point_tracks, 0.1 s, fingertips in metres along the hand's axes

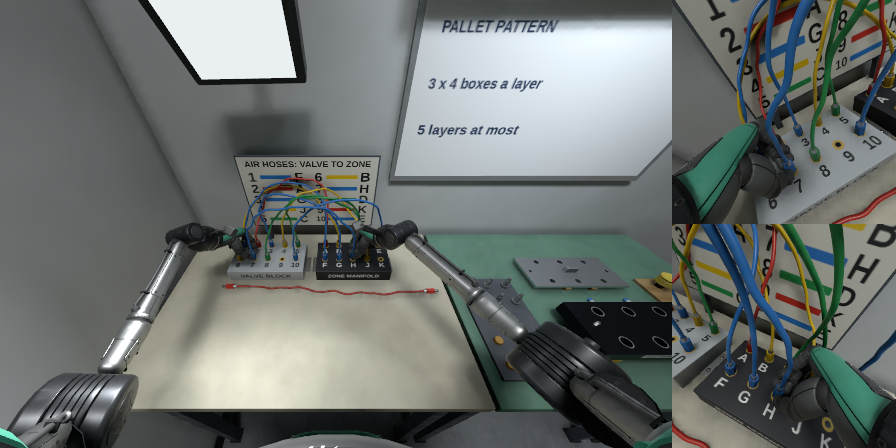R 60 94 726, -38 73 57, -8 -64 76, 6, tips 14 34 125, 25 56 126, 6 55 125, -10 43 56, -22 42 51. L -275 97 726, 31 72 62, -8 67 -74, 6, tips 14 -36 124, 24 -58 126, 6 -55 124, -10 -43 56, -22 -42 51. Base. Head 0 40. Camera 617, 0 -76 -65
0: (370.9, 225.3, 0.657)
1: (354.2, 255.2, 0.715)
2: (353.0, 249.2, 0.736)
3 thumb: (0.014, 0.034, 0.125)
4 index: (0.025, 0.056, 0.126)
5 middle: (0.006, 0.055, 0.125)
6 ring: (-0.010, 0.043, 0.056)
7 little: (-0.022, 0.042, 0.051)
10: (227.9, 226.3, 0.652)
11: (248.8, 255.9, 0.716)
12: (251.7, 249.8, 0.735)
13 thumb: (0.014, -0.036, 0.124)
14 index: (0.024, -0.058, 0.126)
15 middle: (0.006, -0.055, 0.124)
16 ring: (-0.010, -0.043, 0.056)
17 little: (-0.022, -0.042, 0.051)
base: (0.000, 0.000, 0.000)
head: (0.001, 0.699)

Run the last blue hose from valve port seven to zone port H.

0: (370.6, 228.0, 0.663)
1: (354.0, 257.0, 0.722)
2: (353.1, 252.5, 0.738)
3 thumb: (0.016, 0.050, 0.119)
4 index: (0.022, 0.045, 0.122)
5 middle: (0.005, 0.049, 0.122)
6 ring: (-0.011, 0.042, 0.056)
10: (228.7, 229.5, 0.658)
11: (249.7, 258.2, 0.723)
12: (252.0, 253.5, 0.738)
13 thumb: (0.016, -0.052, 0.118)
14 index: (0.022, -0.048, 0.122)
15 middle: (0.005, -0.048, 0.121)
16 ring: (-0.010, -0.043, 0.055)
